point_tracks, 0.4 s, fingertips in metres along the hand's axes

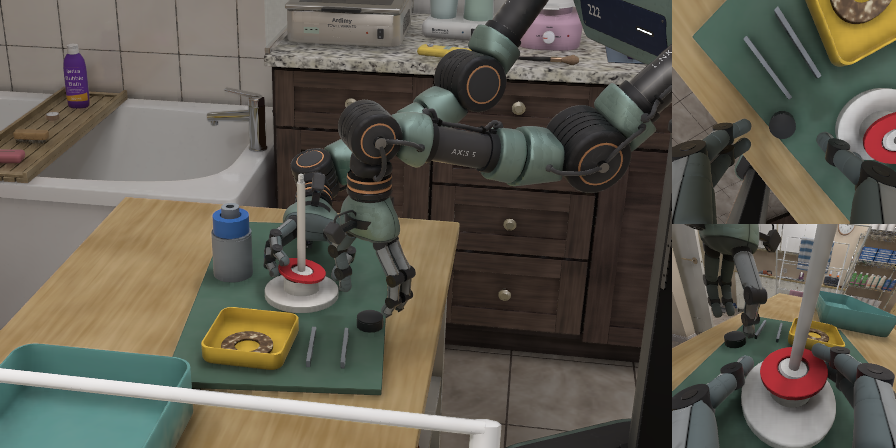R -39 64 1532, -2 61 -79, -98 -16 -10, 68, tips 0 -42 146, 12 38 147, -12 48 147. L 45 94 1445, 1 91 42, -72 -29 63, 72, tips 0 45 145, 12 -43 147, -12 -45 147. Base. Camera 757, 0 -91 -42
0: (311.5, 217.3, 1.627)
1: (337.7, 271.6, 1.536)
2: (278.4, 261.9, 1.528)
3 thumb: (0.000, -0.042, 0.146)
4 index: (0.012, 0.038, 0.147)
5 middle: (-0.012, 0.048, 0.147)
10: (368.3, 212.0, 1.395)
11: (343.7, 280.7, 1.474)
12: (392.9, 302.4, 1.416)
13 thumb: (0.000, 0.045, 0.145)
14 index: (0.012, -0.043, 0.147)
15 middle: (-0.012, -0.045, 0.147)
base: (0.000, 0.000, 0.000)

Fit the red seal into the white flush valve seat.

0: (311.6, 217.2, 1.627)
1: (342.6, 272.4, 1.537)
2: (273.5, 261.0, 1.527)
3 thumb: (0.000, -0.049, 0.146)
4 index: (0.012, 0.047, 0.146)
5 middle: (-0.012, 0.052, 0.146)
10: (368.3, 212.1, 1.395)
11: (343.7, 280.8, 1.474)
12: (392.8, 302.5, 1.416)
14 index: (0.012, -0.044, 0.147)
